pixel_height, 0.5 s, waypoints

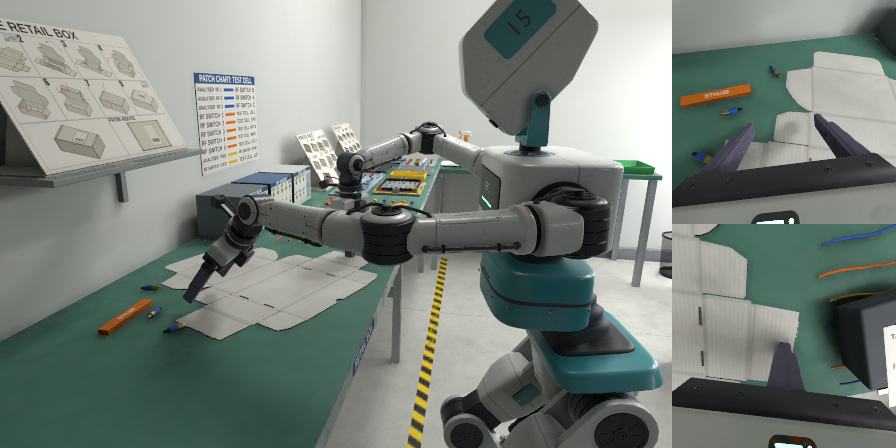R 36 446 1316, -1 100 0, 60 1 80, 0. L -299 416 1020, -55 75 37, 40 -15 90, 110. Base. Camera 461, 0 26 96, 100 1 0

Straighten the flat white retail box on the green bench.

R349253010500500500500 L206290024500500501500
